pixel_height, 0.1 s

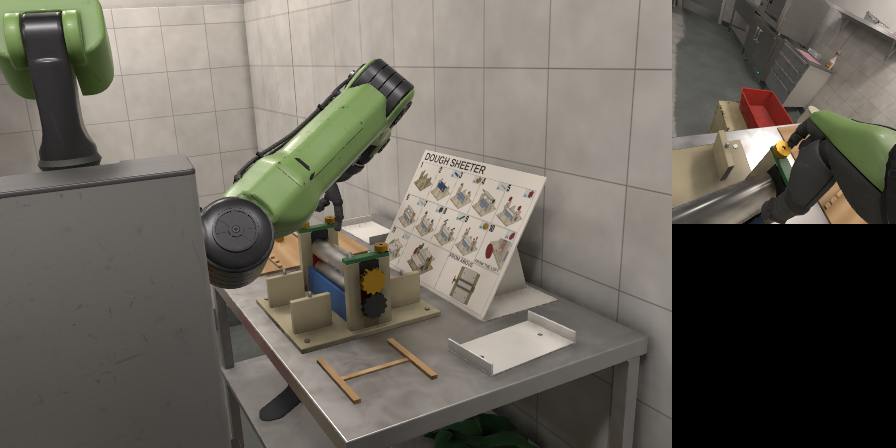R -60 365 1258, -8 100 -1, -91 -7 41, 50, tips 15 4 125, 15 95 125, 6 43 74, -10 40 66. Base. Camera 533, -2 28 96, 100 6 0

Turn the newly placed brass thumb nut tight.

R323222167499500502485t500500500i499490501m500500500r500500500 B500500500
